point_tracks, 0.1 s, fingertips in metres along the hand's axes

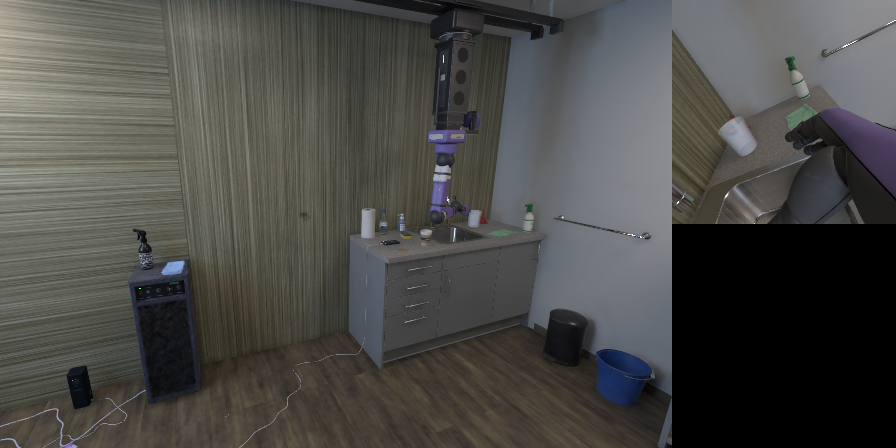R 992 -103 2640, -2 20 98, 100 1 2, 93, tips 15 -10 121, 21 103 119, 4 105 123, -13 106 119, -28 102 98. Base. Camera 772, 0 -97 -24
0: (465.4, 206.2, 2.523)
1: (452.2, 210.0, 2.639)
2: (466.3, 210.1, 2.642)
3 thumb: (0.015, -0.010, 0.121)
4 index: (0.021, 0.103, 0.119)
5 middle: (0.004, 0.105, 0.123)
6 ring: (-0.013, 0.106, 0.119)
7 little: (-0.028, 0.102, 0.098)
base: (0.000, 0.000, 0.000)

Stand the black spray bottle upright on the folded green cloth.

0: (465.4, 206.2, 2.523)
1: (452.3, 210.0, 2.639)
2: (466.3, 210.1, 2.641)
4 index: (0.021, 0.104, 0.119)
5 middle: (0.004, 0.106, 0.123)
base: (-0.062, 0.000, 0.000)
